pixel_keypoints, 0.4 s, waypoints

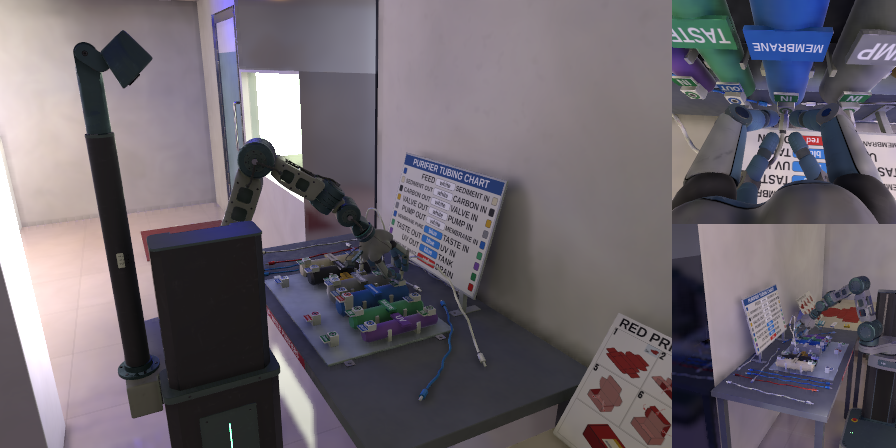R 186 138 1491, 60 66 45, 20 -67 72, 26, tips 0 -23 158, 23 0 157, 0 22 158, -23 0 158. Base. Camera 728, -2 -95 -32

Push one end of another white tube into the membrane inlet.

R543525499562570504562557499t500501500i500500500m500500500r501500500 B500500500
